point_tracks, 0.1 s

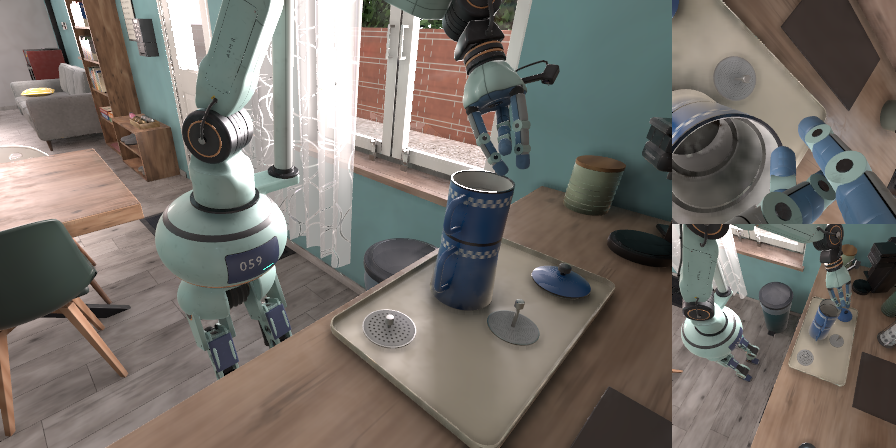R 270 -101 579, 21 97 -11, -59 4 -81, 30, tips 0 34 130, 13 12 156, -15 8 155. Base. Camera 463, 1 -88 -47
0: (490.6, 85.0, 0.592)
1: (514.2, 159.2, 0.599)
2: (507.4, 155.8, 0.558)
3: (0.000, 0.034, 0.130)
4: (0.013, 0.012, 0.156)
5: (-0.015, 0.008, 0.155)
base: (0.000, 0.000, 0.000)

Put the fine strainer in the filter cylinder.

0: (522.2, 99.6, 0.568)
1: (536.9, 178.9, 0.583)
2: (531.9, 177.0, 0.542)
4: (0.012, 0.012, 0.156)
5: (-0.016, 0.008, 0.156)
